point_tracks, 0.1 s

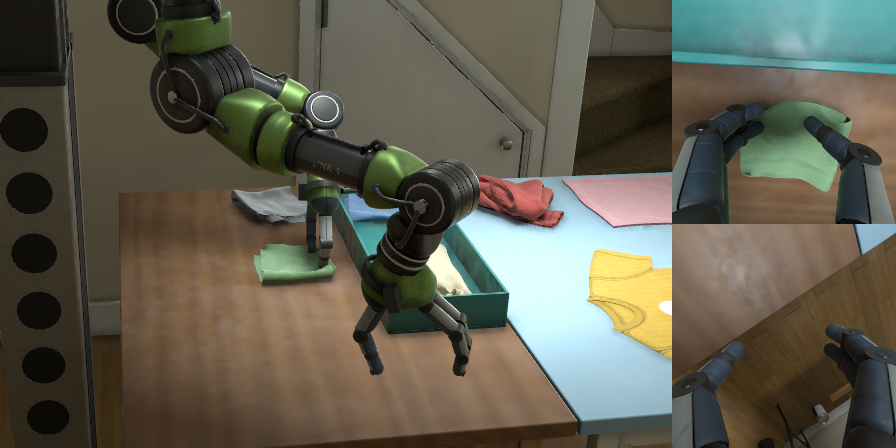R 101 170 1305, 23 87 43, 95 -10 -31, 90, tips 0 -54 146, 12 53 147, -12 52 147. L -26 50 1828, -4 92 40, 15 40 -90, 43, tips 0 31 145, 12 -29 146, -12 -29 146. Base. Camera 788, 4 -92 -39
0: (396.6, 278.2, 1.253)
1: (374.2, 362.6, 1.323)
2: (460.1, 357.7, 1.288)
3: (0.000, -0.054, 0.146)
4: (0.012, 0.053, 0.147)
5: (-0.012, 0.052, 0.147)
10: (322.0, 187.6, 1.780)
11: (322.3, 259.7, 1.800)
12: (317.4, 244.2, 1.857)
13: (0.000, 0.031, 0.145)
14: (0.012, -0.029, 0.146)
15: (-0.012, -0.029, 0.146)
base: (0.000, 0.000, 0.000)

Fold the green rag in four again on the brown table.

0: (396.6, 277.9, 1.254)
1: (374.0, 362.4, 1.323)
2: (460.2, 357.5, 1.288)
10: (321.2, 184.1, 1.777)
11: (321.5, 256.6, 1.795)
12: (316.4, 240.9, 1.854)
14: (0.012, -0.030, 0.147)
15: (-0.012, -0.031, 0.147)
